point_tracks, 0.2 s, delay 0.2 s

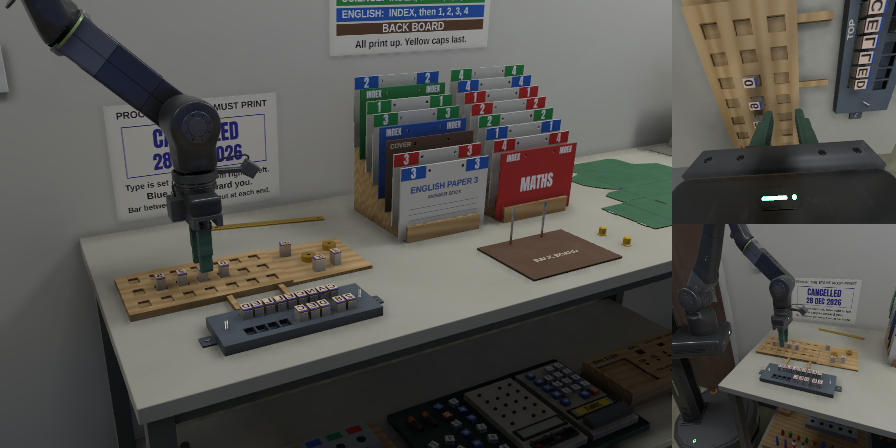R -216 58 1034, 1 93 36, 45 32 -84, 31. Base. Camera 1343, 0 -93 -36
0: (195.3, 188.0, 0.991)
1: (197.3, 253.2, 1.055)
2: (206.0, 264.6, 1.013)
base: (0.000, 0.000, 0.000)

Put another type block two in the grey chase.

0: (171.4, 190.0, 1.021)
1: (174.7, 253.2, 1.085)
2: (182.2, 264.3, 1.043)
